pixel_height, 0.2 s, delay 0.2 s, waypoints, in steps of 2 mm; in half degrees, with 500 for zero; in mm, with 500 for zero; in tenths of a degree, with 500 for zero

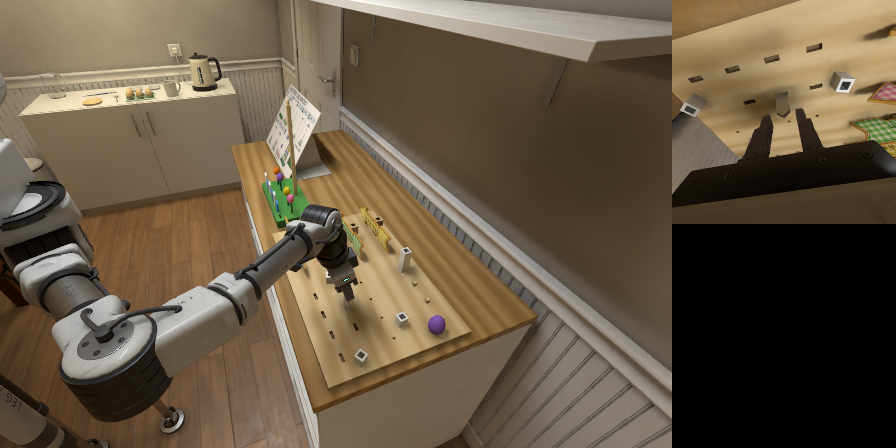R 27 591 498, 24 97 10, -36 -1 93, 33. Base. Camera 1498, 0 62 78, 100 -1 0

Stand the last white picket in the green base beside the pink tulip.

R345296439500500500500 B500500500
